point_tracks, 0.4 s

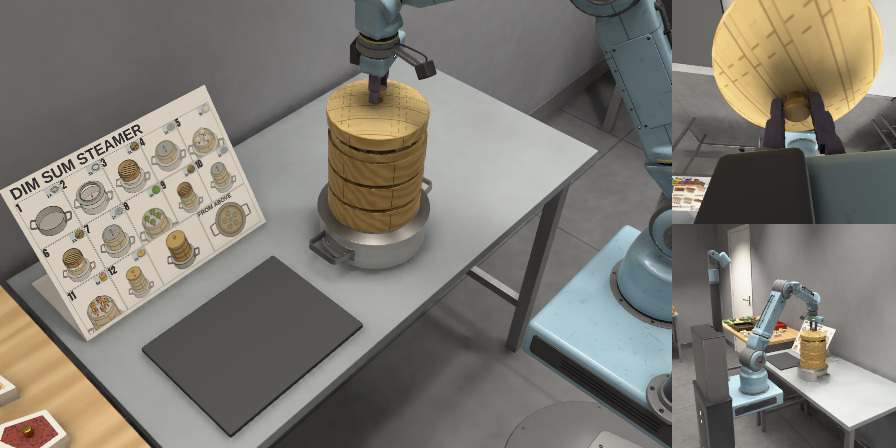R 67 -218 1273, -1 71 70, 41 -64 65, 24. Base. Camera 1085, 1 -71 -70
0: (377.8, 30.5, 1.188)
1: (369.5, 100.8, 1.258)
2: (379.3, 87.0, 1.287)
base: (0.000, 0.000, 0.000)

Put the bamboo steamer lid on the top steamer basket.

0: (377.8, 31.8, 1.191)
1: (370.6, 100.4, 1.264)
2: (378.3, 89.5, 1.286)
